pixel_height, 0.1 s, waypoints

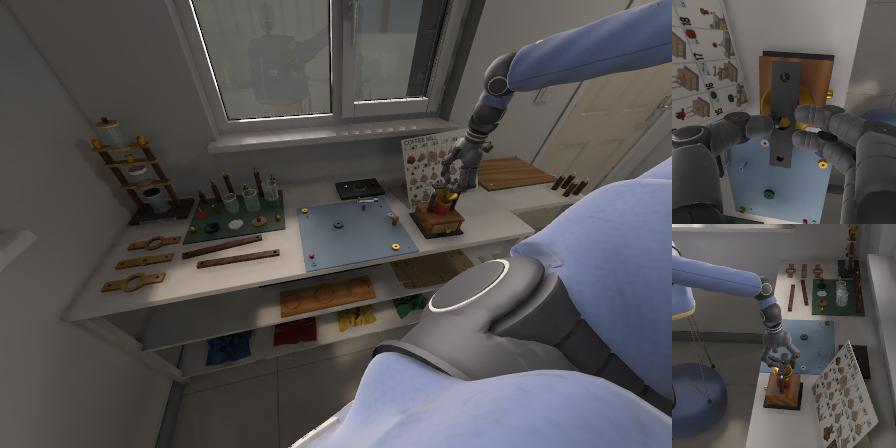R 413 436 707, -3 99 14, 17 14 -97, 20, tips 0 -23 159, 15 20 160, -15 20 160. Base. Camera 628, 0 66 75, 100 0 0

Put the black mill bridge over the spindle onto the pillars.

R449184192500500500485t500515491i500490495m500490496 B500500500
